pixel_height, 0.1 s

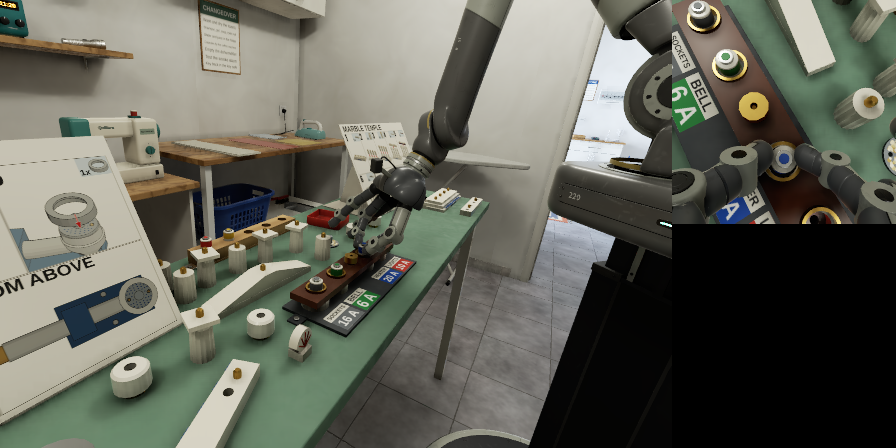R 79 277 658, -51 84 -20, -44 -5 90, 15, tips 0 -21 175, 30 94 177, 0 18 178, -30 94 176. Base. Camera 340, 2 34 94, 100 -7 0

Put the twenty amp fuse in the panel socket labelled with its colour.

R365242062500500500485t500512495i500500500m500481492r500500500 B500500500
